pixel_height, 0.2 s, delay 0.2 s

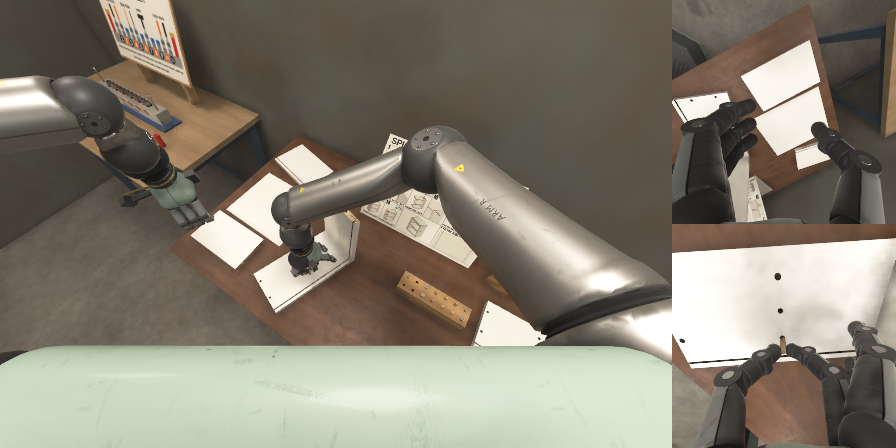R -83 717 292, 3 100 2, 80 -4 60, 3, tips 0 -12 145, 23 78 145, 0 9 147, -23 80 145. L -354 499 370, -9 97 23, -44 -24 87, 64, tips 0 41 145, 23 -40 147, 0 -40 147, -23 -39 147. Base. Head 0 57. Camera 776, 0 84 54, 100 0 0

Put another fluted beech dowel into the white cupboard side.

R308269050500500500497t500506497i500500500m500489496r500500500 L195205277500500500499i500500500m500500500r500500500 B500500500
